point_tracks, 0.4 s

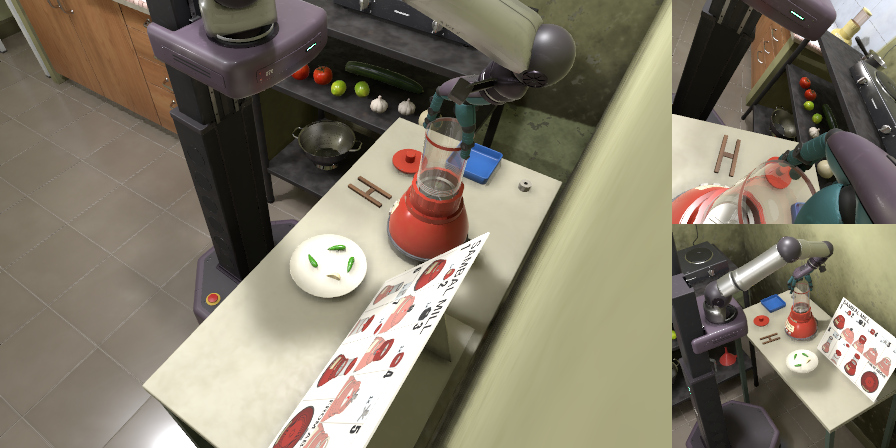R 196 -155 817, -1 64 77, -47 -68 56, 79, tips 15 -2 125, 24 95 127, 6 89 126, -10 43 56, -22 42 51. Base. Camera 803, 0 -64 -77
0: (462.0, 73.8, 0.724)
1: (464.7, 151.1, 0.789)
2: (430.3, 118.7, 0.844)
3: (0.015, -0.002, 0.125)
4: (0.024, 0.095, 0.127)
5: (0.006, 0.089, 0.126)
6: (-0.010, 0.043, 0.056)
7: (-0.022, 0.042, 0.051)
base: (0.000, 0.000, 0.000)

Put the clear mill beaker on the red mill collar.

0: (463.4, 73.7, 0.728)
1: (463.7, 147.9, 0.797)
2: (433.8, 121.0, 0.844)
3: (0.017, 0.035, 0.123)
4: (0.023, 0.084, 0.128)
5: (0.006, 0.071, 0.123)
